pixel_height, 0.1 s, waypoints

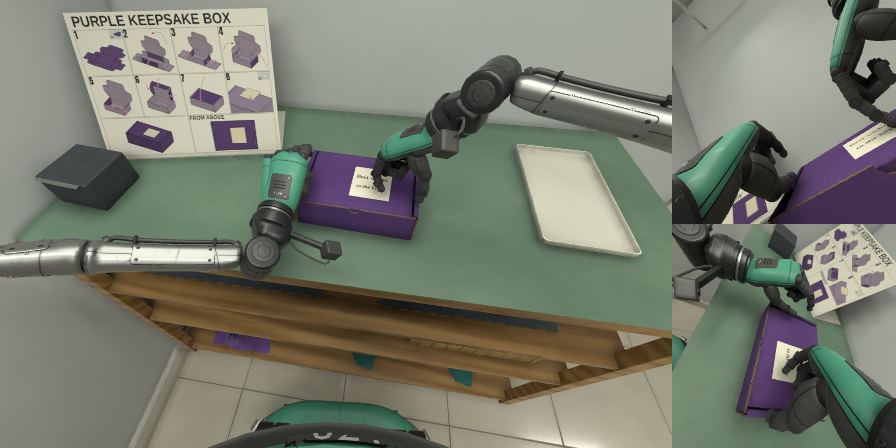R 115 382 371, 12 99 -8, -84 15 52, 38, tips 15 10 124, 17 83 125, 6 44 74, -10 40 66, -21 39 60. L -56 373 431, 17 50 85, -9 86 -50, 12, tips 15 -29 124, 15 -69 125, 7 -43 74, -10 -40 66, -22 -39 60. Base. Head 3 47. Camera 470, 0 79 61, 100 0 0

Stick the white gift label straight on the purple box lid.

R400186083500500497499t500500500i499497500m500500499r500500499l500499500 L307166090499500500520t499520501i500501501m500501499r500500500l501499499 B500500500 E501500
